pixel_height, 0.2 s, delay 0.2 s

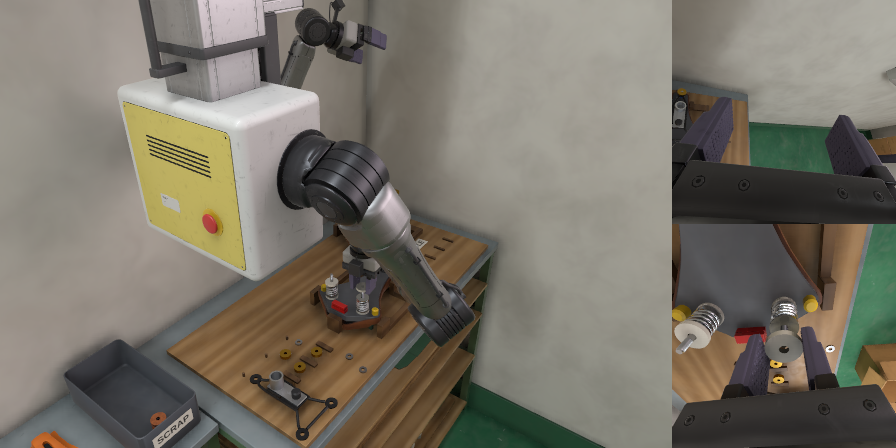R 61 812 1065, 0 100 0, 86 0 -52, 35. L 85 281 1381, 84 39 39, 54 -49 -68, 94. Base. Camera 972, -1 51 86, 100 1 0

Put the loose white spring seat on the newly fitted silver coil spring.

R362286150500500500491
